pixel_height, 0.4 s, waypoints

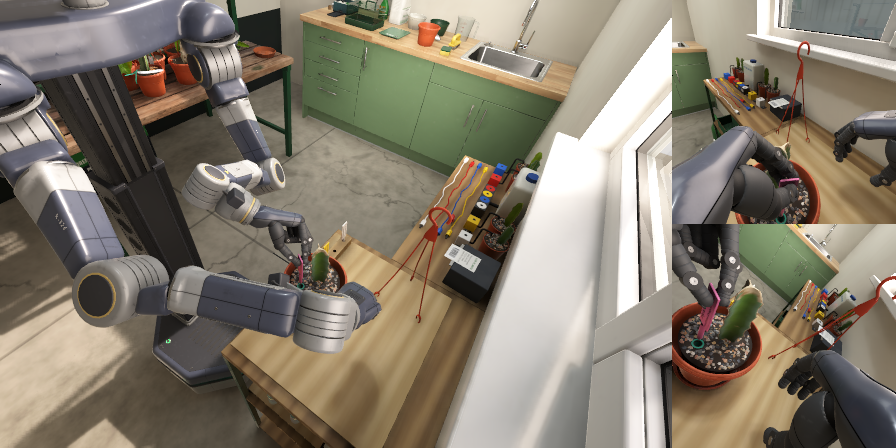R 67 585 284, 1 100 0, 56 0 83, 48, tips 15 15 124, 21 78 125, 4 79 125, -12 79 122, -28 81 110. L -29 544 399, 41 74 -53, -83 6 -55, 0, tips 15 -37 124, 24 -51 126, 7 -53 125, -10 -42 58, -22 -41 53. Base. Camera 769, 6 73 68, 100 -9 0

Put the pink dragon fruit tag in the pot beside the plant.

R344318183500500500499t501499500i500501500m500501500r500500500l500500500 L300258222500500500500t501495498i498504498m500502499r499500500l501501501 B500500500
